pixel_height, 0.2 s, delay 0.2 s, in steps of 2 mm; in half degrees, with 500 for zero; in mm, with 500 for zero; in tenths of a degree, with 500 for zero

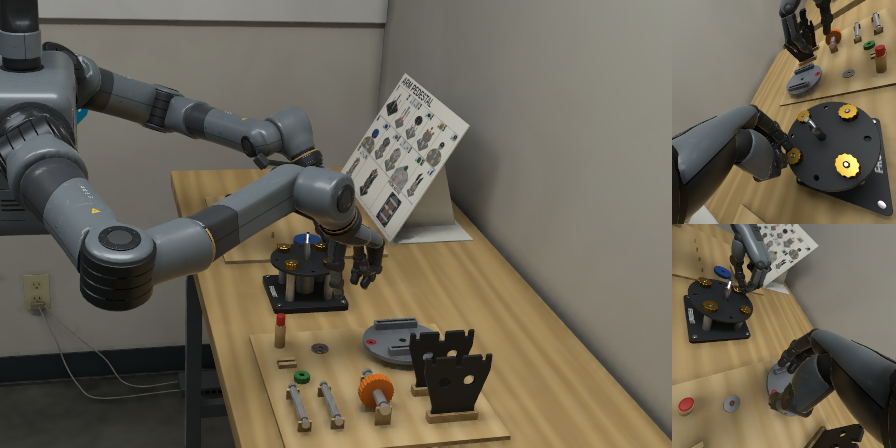R 69 730 1482, 0 100 1, 60 0 80, 40, tips 16 18 123, 26 75 125, 6 75 125, -13 40 67. L 30 765 1738, 4 100 -1, -81 4 59, 0, tips 12 -44 120, 25 -60 125, 6 -53 124, -14 -42 57. Base. Camera 1723, 2 39 92, 100 -6 0

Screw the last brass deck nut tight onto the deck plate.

R348282497500500500501t500500500i500500500m500501500r500500500 L322237480500500502533t506525504i501488499m500483500r500503509 B500500500
